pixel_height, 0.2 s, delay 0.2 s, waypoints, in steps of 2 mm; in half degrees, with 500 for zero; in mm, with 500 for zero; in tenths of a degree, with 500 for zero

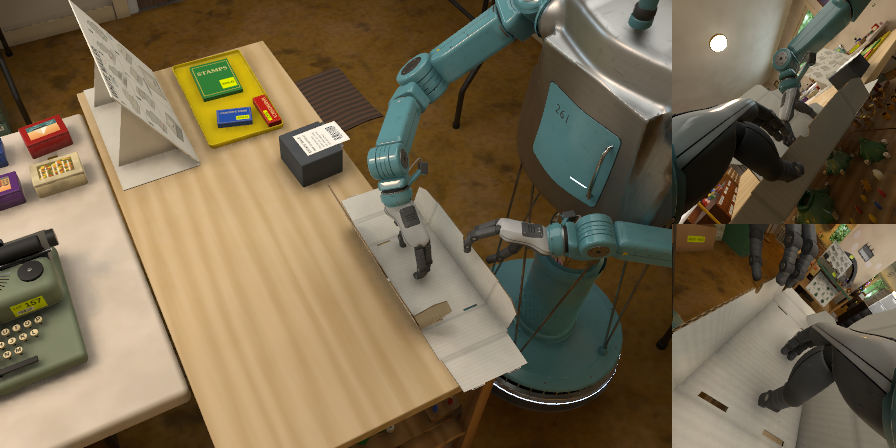R 156 1122 865, 0 100 -1, 40 -1 -92, 70, tips 17 4 125, 21 90 125, 4 89 125. L 288 1063 835, -61 79 6, 78 62 -9, 48, tips 14 -14 124, 21 -77 125, 4 -78 126. Base. Camera 1899, 0 76 65, 100 1 0

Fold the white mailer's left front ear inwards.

R411257385501500500499t499501500i500500500m500501500 L482251419512497499499t500499500i500500500m500499499 B500500500
